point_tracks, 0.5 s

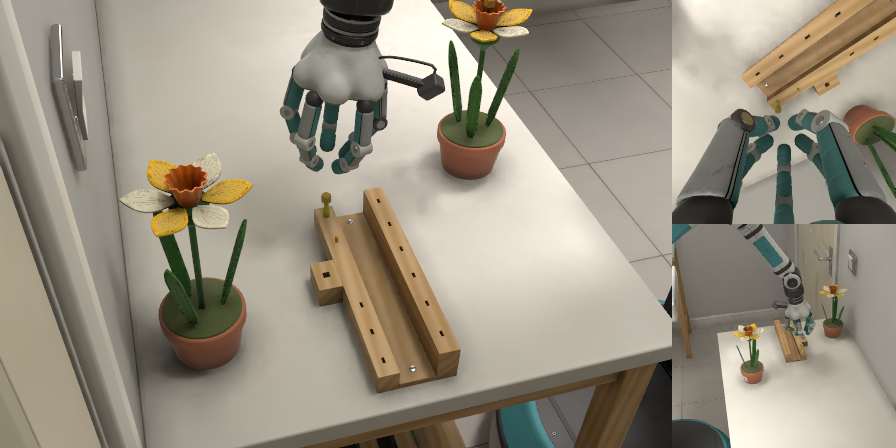R -9 -84 934, -15 76 63, -94 9 -33, 27, tips 0 -22 147, 21 -7 147, 13 17 147, -12 17 147, -21 -7 146. Base. Camera 704, 0 -74 -68
0: (343.3, 58.0, 0.858)
1: (346.3, 149.1, 0.942)
2: (307.5, 151.5, 0.926)
3: (0.000, -0.022, 0.147)
4: (0.021, -0.007, 0.147)
5: (0.013, 0.017, 0.147)
6: (-0.012, 0.017, 0.147)
7: (-0.021, -0.007, 0.146)
base: (0.000, 0.000, 0.000)

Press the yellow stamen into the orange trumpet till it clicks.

0: (344.4, 76.9, 0.882)
1: (348.8, 163.8, 0.966)
2: (311.0, 167.0, 0.951)
3: (0.000, -0.021, 0.147)
6: (-0.013, 0.018, 0.147)
7: (-0.021, -0.007, 0.147)
